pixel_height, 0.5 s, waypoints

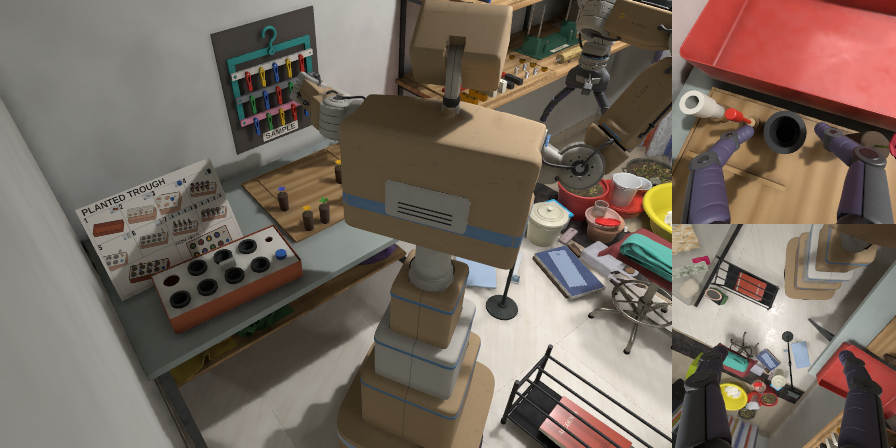R 569 660 1102, 0 100 0, -90 0 44, 126, tips 0 -74 146, 0 74 147. L 58 1036 1654, 32 84 44, 82 0 -58, 71, tips 0 44 146, 0 -44 147. Base. Camera 1127, -4 66 75, 100 5 0

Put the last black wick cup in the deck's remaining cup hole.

R574121468 L364146070500500500484t500491500i500509500 B500500500
